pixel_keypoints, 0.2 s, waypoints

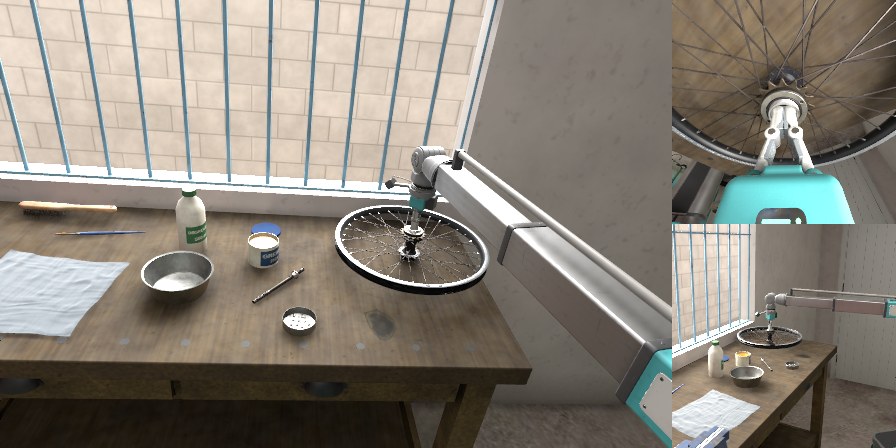R 212 8 1241, -11 87 48, 50 -37 78, 0. Camera 695, 9 -87 -49

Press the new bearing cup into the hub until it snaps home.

R585443499575505499578501499
